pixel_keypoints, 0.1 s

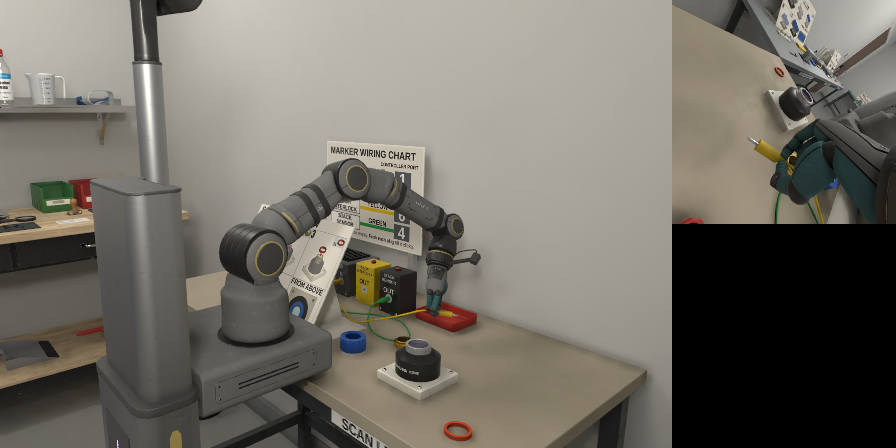R 231 214 1240, -3 97 22, -44 19 -88, 0, tips 14 32 89, 16 44 91, 5 37 53. Base. Camera 531, 0 -98 -21

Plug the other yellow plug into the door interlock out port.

R580546515576614521576619520t504519487i504482486m500500500 B500500500
